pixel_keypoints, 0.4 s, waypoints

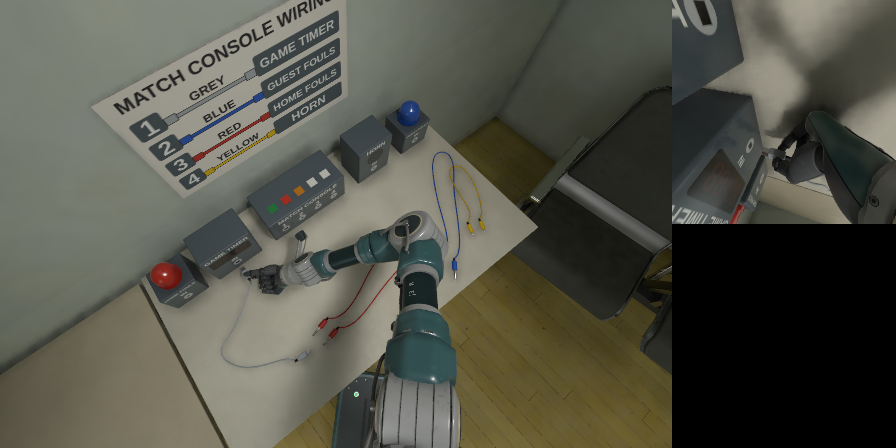R -255 153 1028, -100 5 8, 9 37 92, 3, tips 16 33 124, 16 57 126, 7 45 65, -10 42 58, -22 41 52. Base. Camera 1042, -4 -38 -92

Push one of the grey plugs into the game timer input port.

R452573499413575504414577496t501507498i501493498r500500500l500501500 B500500500
